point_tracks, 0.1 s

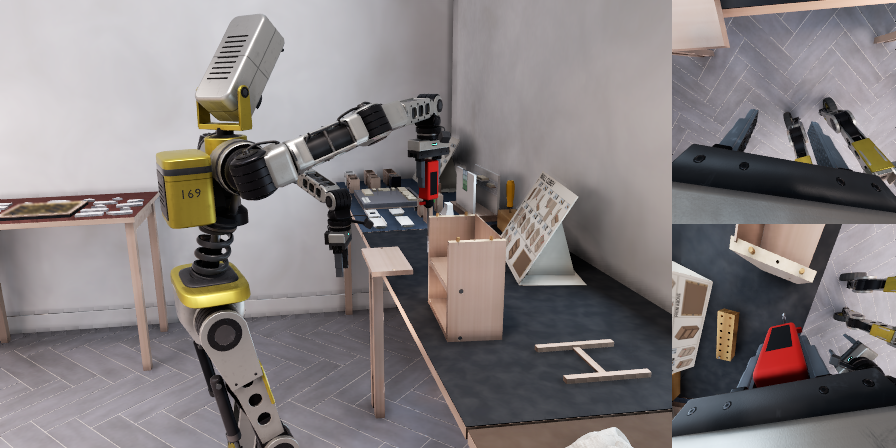R 256 -117 1650, 4 96 26, -82 18 -54, 42. L 19 132 1766, 6 97 25, -20 26 -95, 70. Base. Camera 1432, -3 -97 -25
0: (427.5, 137.6, 1.619)
1: (435.6, 179.4, 1.667)
2: (419.1, 182.5, 1.634)
10: (339.0, 228.4, 1.736)
11: (338.3, 272.5, 1.724)
12: (344.1, 262.6, 1.809)
base: (0.000, 0.000, 0.000)

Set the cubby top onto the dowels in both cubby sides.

0: (427.9, 137.6, 1.621)
1: (434.7, 179.7, 1.666)
2: (420.8, 182.3, 1.638)
10: (339.5, 228.6, 1.737)
11: (338.6, 272.7, 1.724)
12: (344.4, 262.8, 1.810)
base: (-0.019, 0.000, -0.021)
